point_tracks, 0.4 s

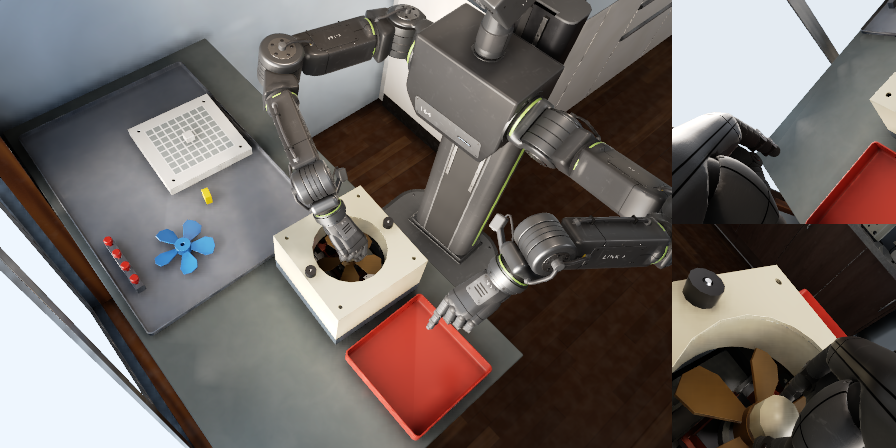R 29 59 1164, -7 51 86, 76 58 -29, 16, tips 14 20 104, 12 59 105, 5 37 53, -8 36 47, -19 35 43. L 200 148 918, -5 52 85, 88 -38 28, 61, tips 13 11 103, 13 -89 104, 5 -36 63, -8 -33 56, -18 -33 50. Base. Camera 1138, 5 -52 -85
0: (354.1, 222.2, 1.061)
1: (342.2, 246.0, 1.170)
2: (355.2, 256.1, 1.159)
3: (0.014, 0.020, 0.104)
4: (0.012, 0.059, 0.105)
5: (0.005, 0.037, 0.053)
6: (-0.008, 0.036, 0.047)
7: (-0.019, 0.035, 0.043)
10: (473.7, 280.4, 0.816)
11: (474.3, 301.6, 0.929)
12: (434.7, 322.1, 0.906)
13: (0.013, 0.011, 0.103)
14: (0.013, -0.089, 0.104)
15: (0.005, -0.036, 0.063)
16: (-0.008, -0.033, 0.056)
17: (-0.018, -0.033, 0.050)
base: (0.000, 0.000, 0.000)

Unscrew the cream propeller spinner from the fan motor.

0: (353.6, 221.7, 1.062)
1: (344.5, 250.7, 1.164)
2: (354.3, 252.0, 1.164)
3: (0.013, 0.034, 0.101)
4: (0.014, 0.044, 0.101)
6: (-0.008, 0.035, 0.048)
7: (-0.018, 0.035, 0.043)
10: (473.7, 280.9, 0.816)
11: (474.3, 302.0, 0.929)
12: (434.6, 322.5, 0.906)
13: (0.013, 0.010, 0.103)
16: (-0.009, -0.033, 0.055)
17: (-0.018, -0.033, 0.051)
